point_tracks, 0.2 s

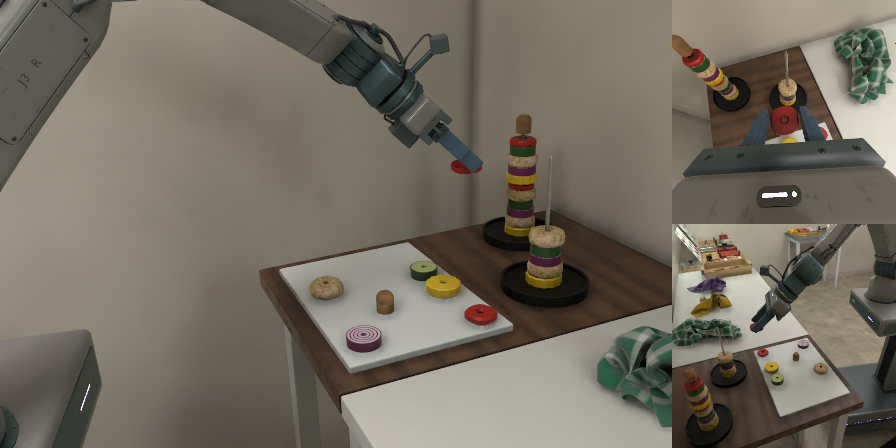R 188 -96 966, 74 59 31, 11 34 -93, 44. Camera 494, -6 -93 -36
0: (406.2, 102.1, 0.929)
1: (459.2, 150.9, 0.996)
2: (472.3, 162.0, 0.937)

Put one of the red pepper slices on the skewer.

0: (439.2, 91.0, 0.916)
1: (490.5, 140.4, 0.984)
2: (506.2, 150.8, 0.926)
